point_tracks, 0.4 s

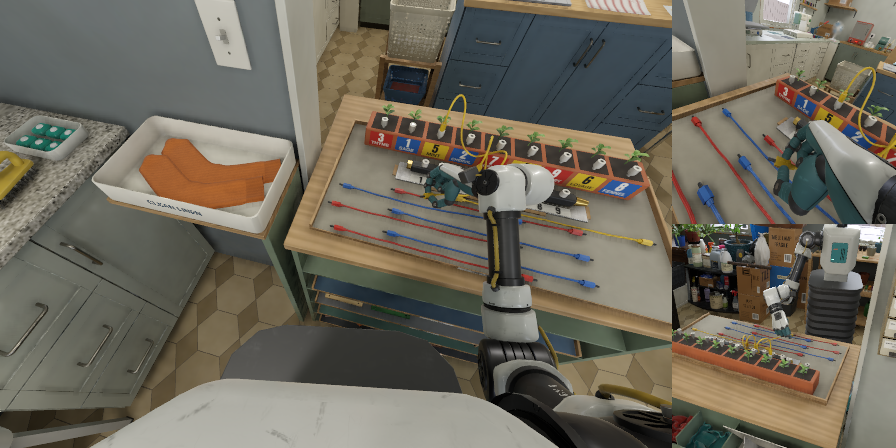R 226 -66 699, -43 49 76, -12 -86 49, 1, tips 17 35 106, 18 57 109, 6 45 63, -10 43 56, -22 42 51. Base. Head 3 57. Camera 631, 0 -53 -85
0: (464.0, 165.0, 0.608)
1: (427.8, 200.0, 0.694)
2: (425.4, 193.0, 0.705)
3: (0.017, 0.035, 0.106)
4: (0.018, 0.057, 0.109)
5: (0.006, 0.045, 0.063)
6: (-0.010, 0.043, 0.056)
7: (-0.022, 0.042, 0.051)
base: (0.000, 0.000, 0.000)
head: (0.057, 0.994)

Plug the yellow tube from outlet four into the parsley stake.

0: (495.3, 162.4, 0.577)
1: (458.0, 191.8, 0.683)
2: (454.0, 184.6, 0.687)
3: (0.019, 0.050, 0.098)
4: (0.022, 0.041, 0.098)
5: (0.006, 0.044, 0.062)
7: (-0.021, 0.041, 0.051)
